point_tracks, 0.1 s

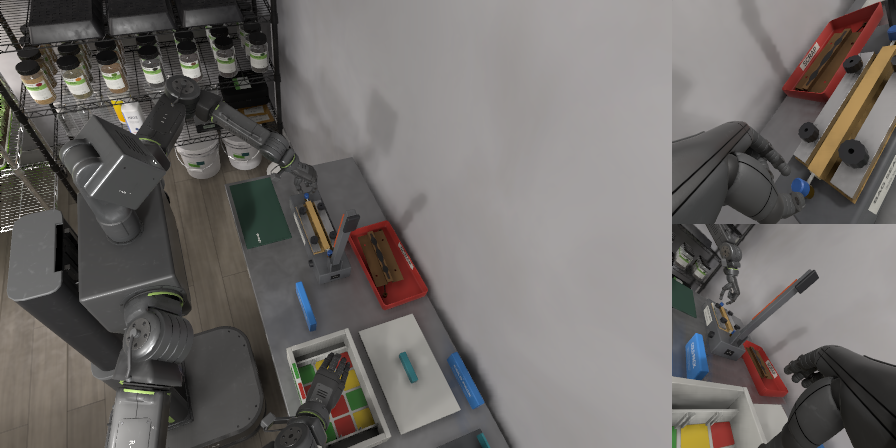R -23 342 912, 11 20 97, 37 -92 15, 81, tips 13 -11 103, 18 89 104, 3 89 105, -11 90 102, -24 88 86. L -98 -107 1352, -7 59 80, -100 -5 -5, 11, tips 12 -23 104, 13 -56 105, 6 -37 62, -8 -35 54, -18 -32 49. Base. Camera 1978, 7 -59 -80
0: (316.2, 387.3, 0.795)
1: (316.0, 399.4, 0.904)
2: (332.9, 355.3, 0.919)
3: (0.013, -0.011, 0.103)
4: (0.018, 0.089, 0.104)
5: (0.003, 0.089, 0.105)
6: (-0.011, 0.090, 0.102)
7: (-0.024, 0.088, 0.086)
10: (305.8, 164.6, 1.255)
11: (300.7, 190.2, 1.351)
12: (310.0, 190.6, 1.352)
13: (0.012, -0.023, 0.104)
14: (0.013, -0.056, 0.105)
15: (0.006, -0.037, 0.062)
16: (-0.008, -0.035, 0.054)
17: (-0.018, -0.032, 0.049)
base: (0.000, 0.000, 0.000)

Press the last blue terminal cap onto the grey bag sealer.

0: (316.6, 387.3, 0.796)
1: (316.3, 399.4, 0.905)
2: (333.2, 355.3, 0.920)
3: (0.013, -0.010, 0.104)
7: (-0.023, 0.088, 0.086)
10: (306.2, 164.8, 1.256)
11: (300.8, 190.3, 1.351)
12: (310.5, 190.8, 1.353)
13: (0.013, -0.023, 0.104)
14: (0.012, -0.057, 0.105)
16: (-0.008, -0.035, 0.055)
17: (-0.017, -0.032, 0.049)
